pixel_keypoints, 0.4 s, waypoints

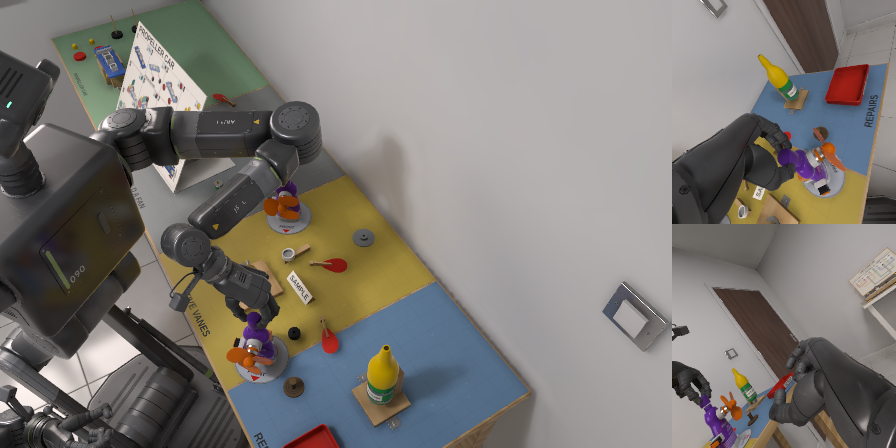R -412 370 1082, 92 -32 22, 34 39 -86, 20, tips 17 22 106, 17 72 108, 6 44 74, -10 41 66, -21 39 59. L -163 186 1138, -1 64 77, -99 -13 10, 20, tips 14 -29 124, 23 -64 125, 6 -65 125, -11 -43 56, -22 -42 51. Base. Camera 1168, 0 -64 -77

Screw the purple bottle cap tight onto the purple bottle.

R214831500280780502280805498t500499501i500501500m500500500r500500499l500500500 L411593509411642507423646509t501483494i499507498m500510496r500500500l501501501 B500500500
